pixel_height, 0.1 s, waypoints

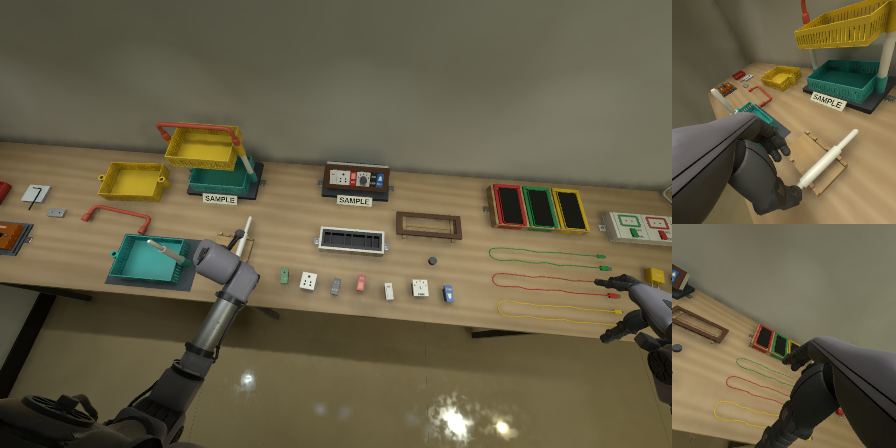R 565 612 76, 0 100 0, 34 0 94, 96, tips 15 -12 123, 26 105 124, 5 106 125, -16 106 122, -40 102 103. L -325 801 260, 14 98 15, 91 -7 -41, 42, tips 15 -19 124, 23 -75 125, 5 -76 125, -13 -76 122, -34 -76 109. Base. Head 20 66. Camera 936, 0 91 41, 100 0 0

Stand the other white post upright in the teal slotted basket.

R605309324500500500500 L232234118485484514501t500501500i500500500r500500500l500500500 B500500500 E499500
